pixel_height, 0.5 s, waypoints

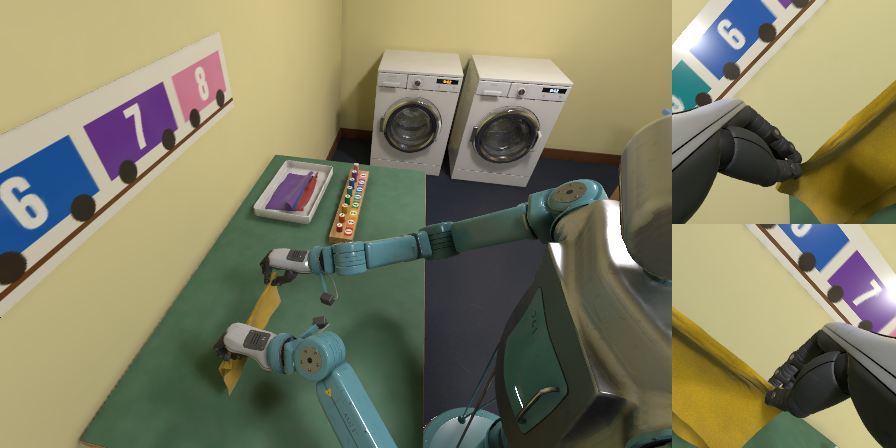R -156 636 520, -50 85 13, -83 -52 22, 0, tips 15 35 125, 21 49 125, 4 51 125. L -204 634 332, -51 85 13, 82 52 -21, 0, tips 15 -39 125, 23 -50 126, 5 -49 126. Base. Camera 818, 0 66 75, 100 -1 0

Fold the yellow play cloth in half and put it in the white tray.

R250269193501499505500t501515495i499492496m500496498 L209340195502500505500t502482494i497511495m500505498 B500500500
